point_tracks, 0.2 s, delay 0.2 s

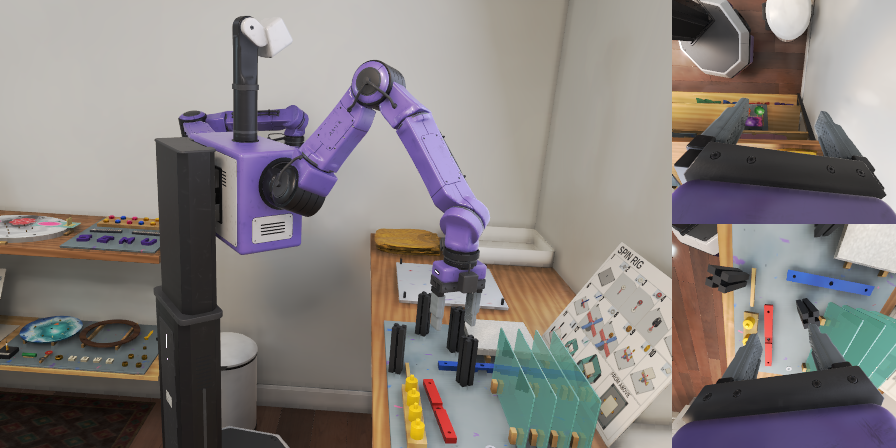R 235 192 1155, -4 95 30, 95 -5 31, 66. L -147 -149 1982, -4 96 29, 21 -27 94, 94. Base. Camera 666, 5 -96 -29
0: (458.8, 263.1, 1.120)
1: (433.2, 321.4, 1.142)
2: (471.2, 316.8, 1.169)
10: (292.9, 144.7, 1.948)
11: (296.6, 176.3, 2.035)
12: (287.3, 182.9, 1.928)
base: (0.000, 0.000, 0.000)

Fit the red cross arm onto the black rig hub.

0: (456.7, 304.8, 1.019)
1: (426.9, 365.4, 1.049)
2: (472.6, 364.6, 1.058)
10: (292.9, 144.7, 1.947)
11: (296.6, 176.2, 2.035)
12: (287.3, 182.9, 1.928)
